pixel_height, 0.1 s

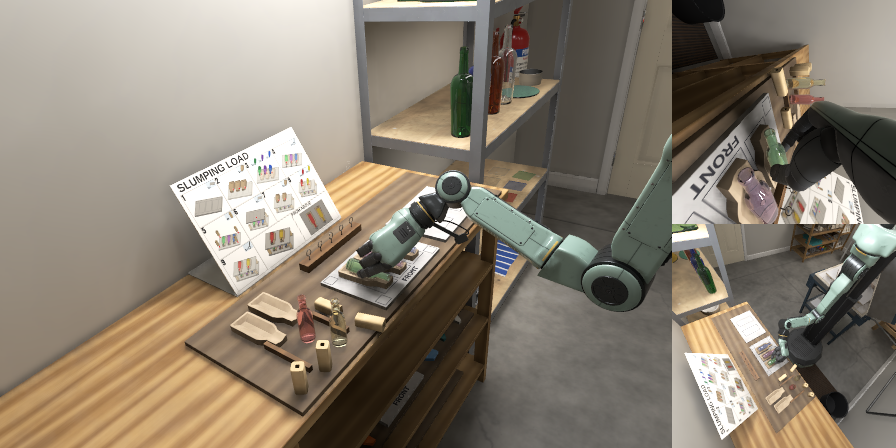R 10 640 895, -59 69 42, -58 0 -82, 13, tips 20 33 148, 21 77 150, 8 54 76, -14 52 67. Base. Camera 697, -5 50 86, 100 10 0

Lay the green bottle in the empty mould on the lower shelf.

R366266056500500500487t501513497i502487496m500500500r500500500 B500500500
